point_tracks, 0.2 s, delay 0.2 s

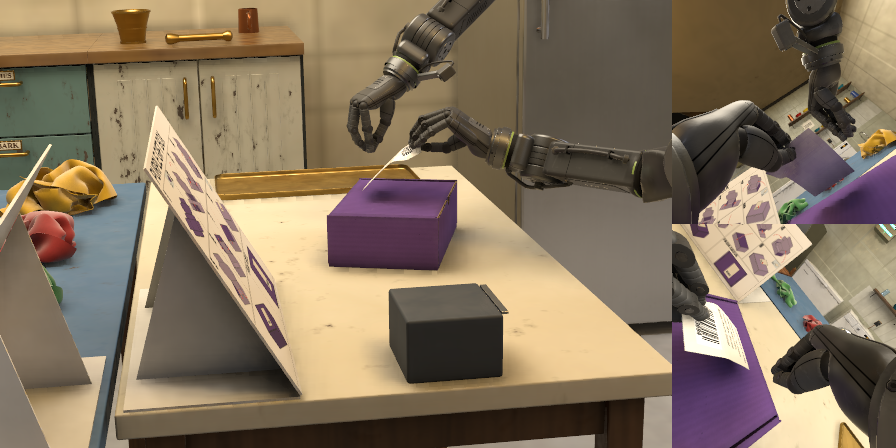R 56 -128 1825, -9 98 19, -88 1 -47, 0, tips 11 35 104, 18 42 105, 3 42 104, -10 42 102, -23 44 92. L 125 -127 1739, -89 34 30, 39 91 16, 0, tips 13 -34 103, 17 -42 105, 3 -43 104, -10 -39 102, -23 -40 92. Base. Camera 497, -3 -97 -26
0: (376.6, 70.7, 1.802)
1: (374.5, 144.7, 1.830)
2: (363.9, 144.4, 1.820)
3: (0.011, 0.035, 0.104)
4: (0.018, 0.042, 0.105)
5: (0.003, 0.042, 0.104)
6: (-0.010, 0.042, 0.102)
7: (-0.023, 0.044, 0.092)
10: (488.0, 112.8, 1.704)
11: (418.2, 146.9, 1.741)
12: (413.3, 135.1, 1.737)
13: (0.013, -0.034, 0.103)
14: (0.017, -0.042, 0.105)
15: (0.003, -0.043, 0.104)
16: (-0.010, -0.039, 0.102)
17: (-0.023, -0.040, 0.092)
base: (0.000, 0.000, 0.000)

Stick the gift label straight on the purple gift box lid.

0: (376.5, 70.7, 1.802)
1: (374.4, 144.7, 1.830)
2: (363.8, 144.4, 1.821)
3: (0.013, 0.040, 0.103)
4: (0.019, 0.041, 0.105)
10: (490.6, 141.2, 1.712)
11: (421.0, 174.8, 1.748)
12: (416.1, 163.1, 1.745)
13: (0.015, -0.041, 0.101)
14: (0.016, -0.035, 0.103)
15: (0.003, -0.040, 0.102)
17: (-0.024, -0.041, 0.092)
